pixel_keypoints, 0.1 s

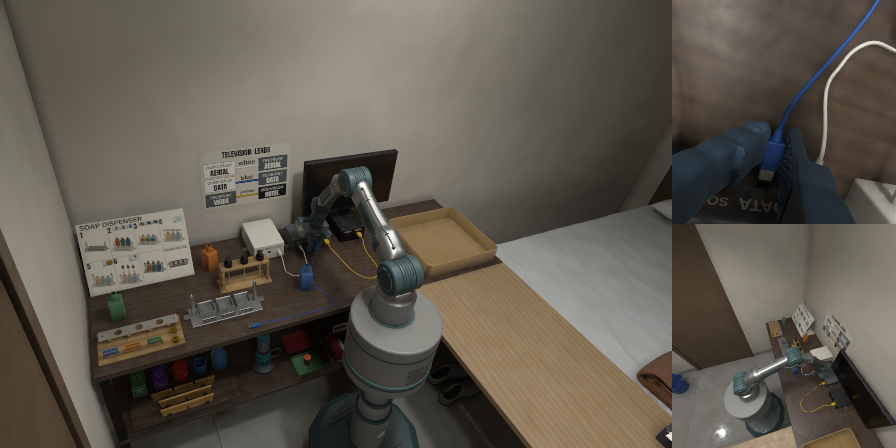R -123 119 2212, -22 83 52, -88 6 -48, 14. Base. Camera 1454, 10 -80 -59

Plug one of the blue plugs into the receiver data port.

R479504501475534499472534502
